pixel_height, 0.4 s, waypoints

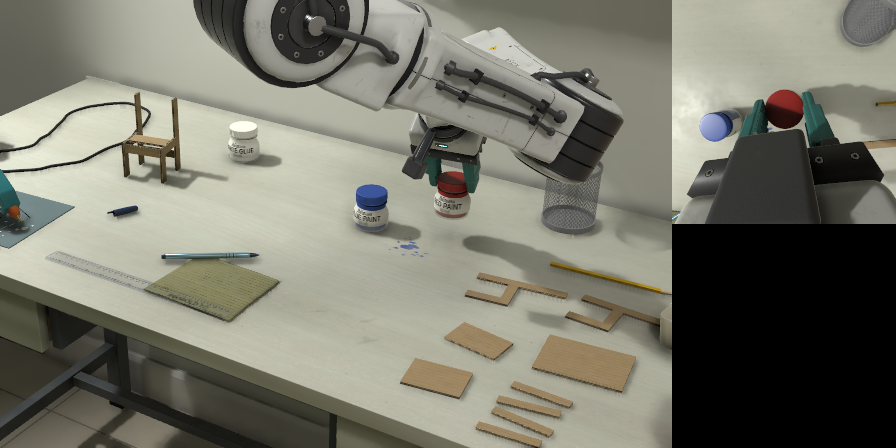R 183 686 1455, 19 86 46, 93 0 -38, 45. Camera 783, 1 47 89, 100 -2 0

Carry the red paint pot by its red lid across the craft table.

R451173104500500500490
